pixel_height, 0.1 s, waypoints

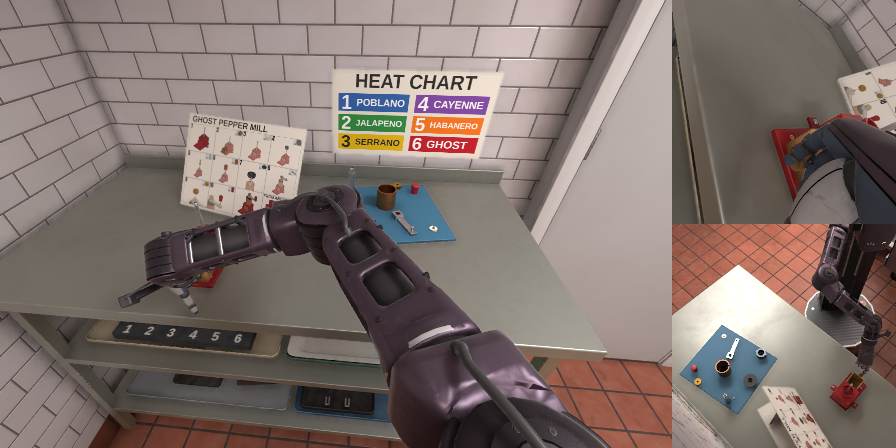R -304 503 427, 7 100 5, -55 0 84, 49, tips 13 -3 105, 13 81 106, 5 36 62, -9 34 55, -19 34 49. Base. Head -45 37. Camera 544, 0 60 80, 100 0 0

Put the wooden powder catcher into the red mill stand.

R195283040500503500501t500500500i500501500m500501500r500500499l500500500 B500500501 E500500
